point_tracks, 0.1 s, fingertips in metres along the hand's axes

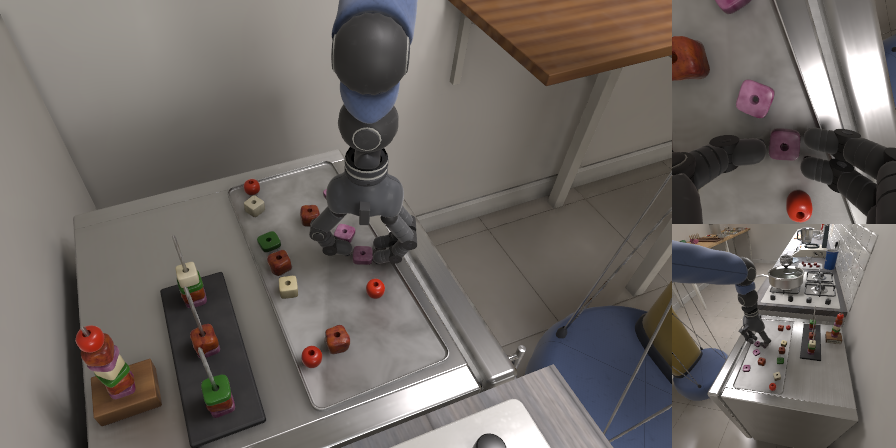R 43 47 876, 1 67 74, 100 3 -4, 33, tips 0 -28 158, 15 28 159, -15 28 160. Camera 1548, -1 -67 -74
0: (363.7, 200.2, 0.787)
1: (345.0, 251.2, 0.877)
2: (377.7, 252.4, 0.875)
3 thumb: (0.000, -0.028, 0.158)
4 index: (0.015, 0.028, 0.159)
5 middle: (-0.015, 0.028, 0.160)

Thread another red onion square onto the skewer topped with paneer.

0: (364.0, 202.1, 0.791)
1: (345.7, 252.8, 0.881)
2: (377.4, 253.9, 0.879)
3 thumb: (0.000, -0.027, 0.158)
4 index: (0.015, 0.027, 0.159)
5 middle: (-0.015, 0.026, 0.160)
